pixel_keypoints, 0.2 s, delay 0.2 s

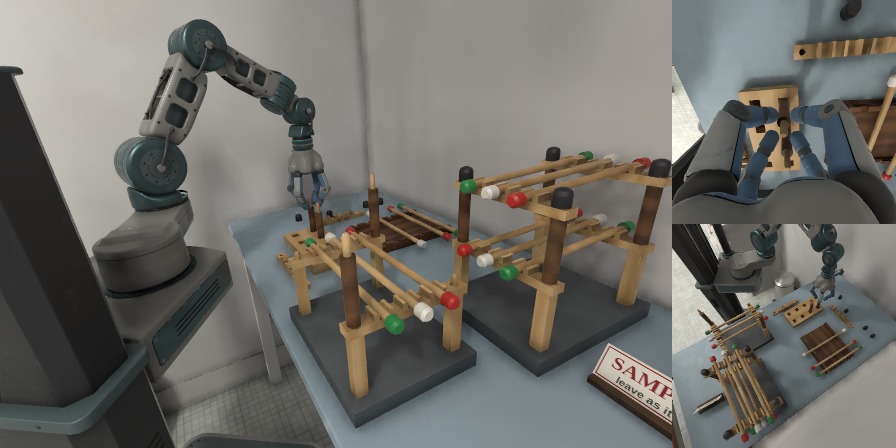R -78 -66 1020, 9 93 37, 91 7 -41, 31, tips 0 -24 157, 25 0 157, 0 25 157, -23 0 157. Base. Camera 431, -10 -92 -37

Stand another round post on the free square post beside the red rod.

R469417507469474504480475509t500508500i494500500m500494500r505500500 B500500500
